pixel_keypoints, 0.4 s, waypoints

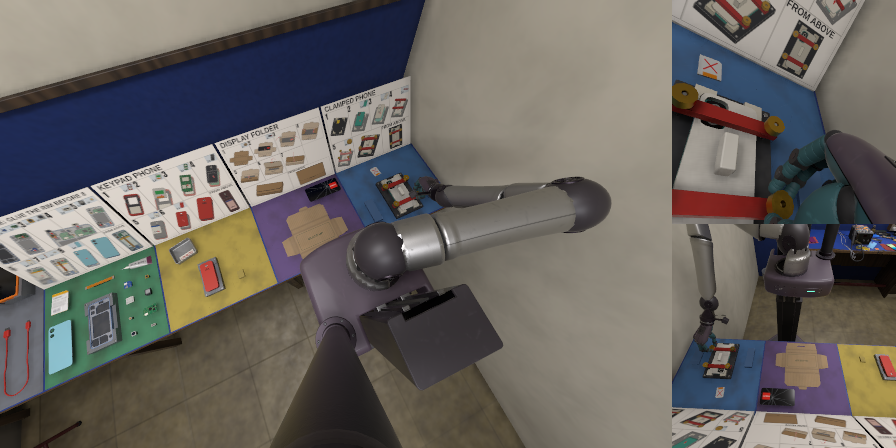R 360 -133 987, 0 33 94, -1 -94 33, 17, tips 15 31 124, 24 62 126, 7 64 126, -10 40 62, -21 40 56. Base. Camera 932, 0 -36 -93

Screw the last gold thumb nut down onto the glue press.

R590433500579457503582452497t501515496i498490497m500491497r500500497l500500498 B500500500
